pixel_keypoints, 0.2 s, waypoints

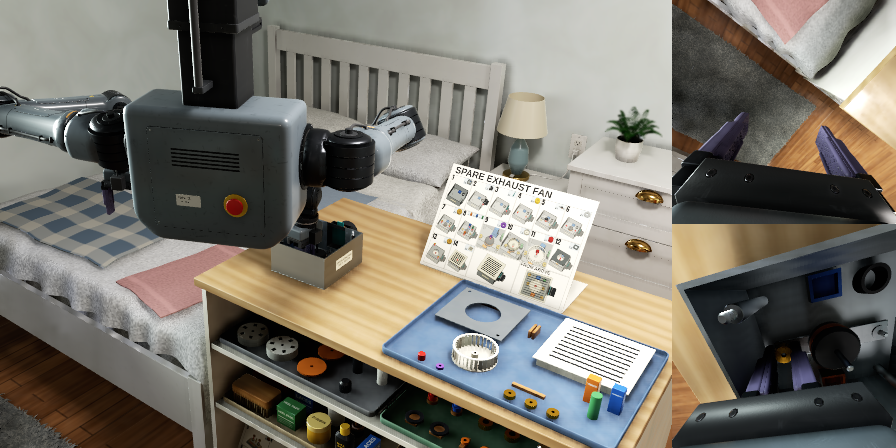R -87 111 1982, -4 91 41, 60 -31 74, 22. L -555 -35 1931, -2 90 44, 98 11 -18, 94. Base. Camera 1004, 2 -90 -44

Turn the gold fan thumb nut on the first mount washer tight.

R469499501464560506471558495 L288417500 B500500500
